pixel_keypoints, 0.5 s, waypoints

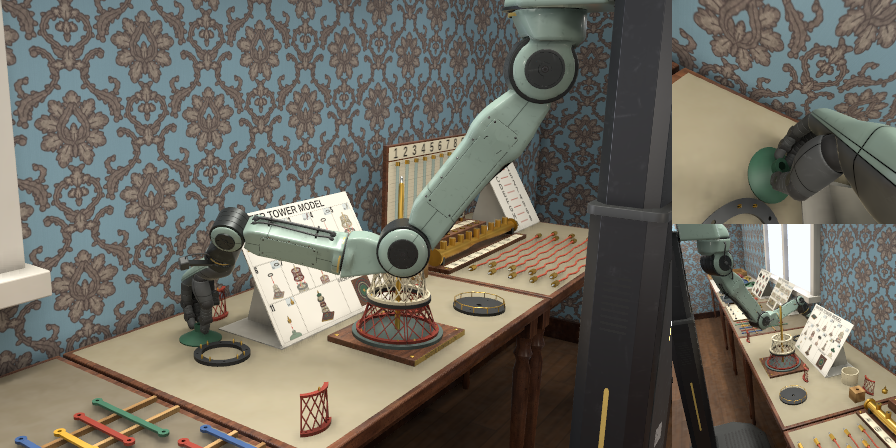R -295 214 1541, -1 98 22, -56 -18 81, 19, tips 20 35 149, 31 74 150, 8 73 150, -14 48 80. Base. Camera 1348, 1 -98 -22

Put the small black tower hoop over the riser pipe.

R362565500366647504363642495t501513497i499493498m500493497r500500493
